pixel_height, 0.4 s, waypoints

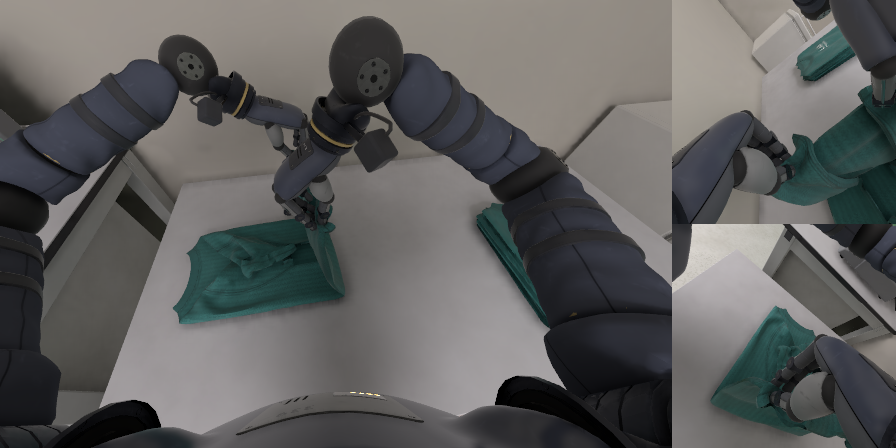R -36 287 236, 17 98 3, -97 17 -17, 1, tips 15 35 125, 22 50 126, 4 51 126, -12 48 122, -28 49 109. L -77 288 405, 17 99 5, -95 17 -27, 0, tips 13 -39 124, 16 -55 126, 2 -52 126, -13 -47 121, -27 -49 109. Base. Head -3 52. Camera 544, 0 78 62, 100 0 0

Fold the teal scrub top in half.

R329218257500508500499t504535483i496480490m501490494r500499500l500500500 L317157257500508500500t506467483i504520492m503510495r500500500l500499500 B500500541 E499500
